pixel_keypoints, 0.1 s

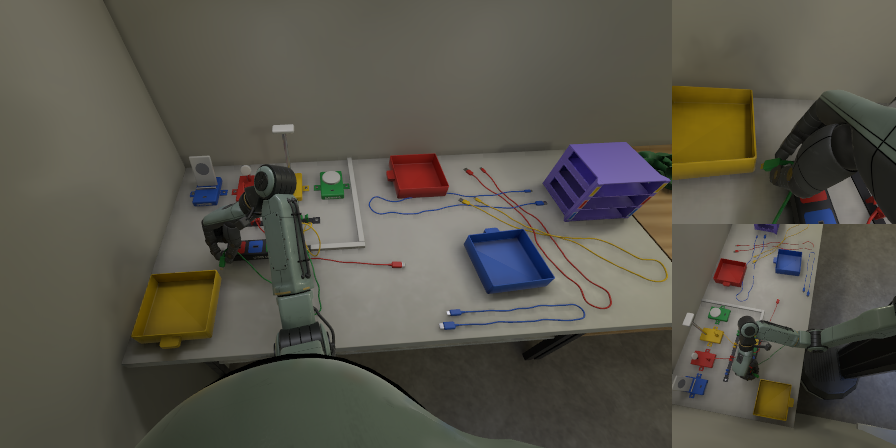R -282 79 787, -15 85 50, -92 -31 25, 1, tips 18 41 149, 22 69 151, 8 54 76, -14 52 67. Base. Head -17 51. Camera 720, 0 -62 -78

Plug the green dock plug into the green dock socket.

R386491447395550471390547469t503515496i503484495m500500500r500500500 E501500
